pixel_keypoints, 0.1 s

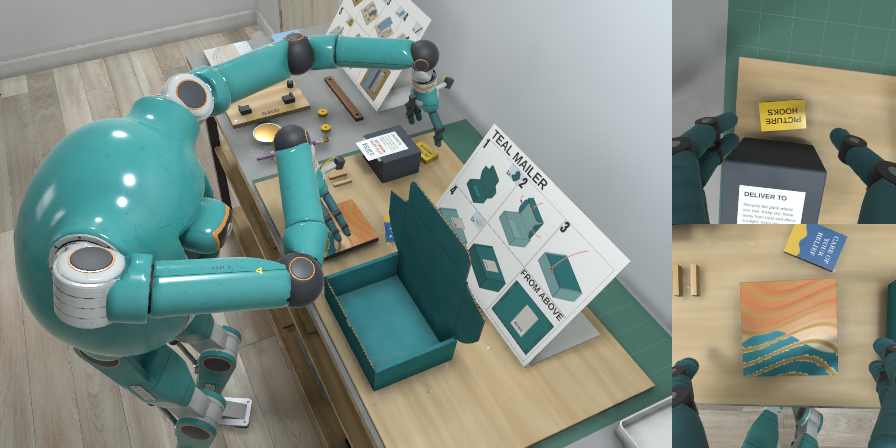R -25 -34 1366, 26 53 80, 45 67 -59, 126, tips 0 -89 137, 12 88 138, -12 88 138. L 235 -247 1566, 15 59 79, 46 67 -58, 90, tips 0 54 145, 12 -53 147, -12 -53 147. Base. Camera 1091, 0 -68 -74

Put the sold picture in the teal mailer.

R473430500t500500500i500500500m500500500 L587305502601377500575339502t500499501i500500500m500500500 B500500500
